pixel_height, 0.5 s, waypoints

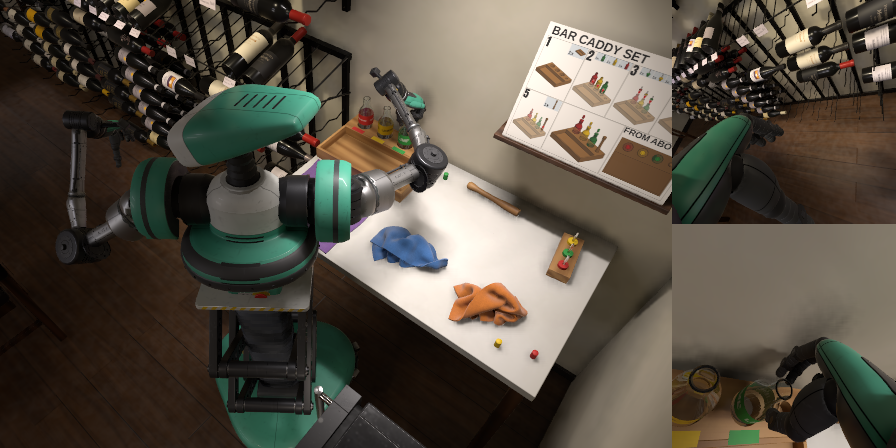R 238 1016 1314, 4 100 2, 88 -4 47, 38, tips 15 20 124, 23 74 125, 6 73 125, -10 41 64, -21 38 58. L -659 966 1109, 0 100 0, -3 0 -100, 96, tips 15 12 123, 21 -106 124, 4 -106 125, -13 -107 122, -28 -104 102. Base. Camera 1169, -1 77 64, 100 1 0

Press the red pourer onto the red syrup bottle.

R408113179500500500499t500500500i500500500m500500500r500500502l500501501 L124150202500500500500 B500500500
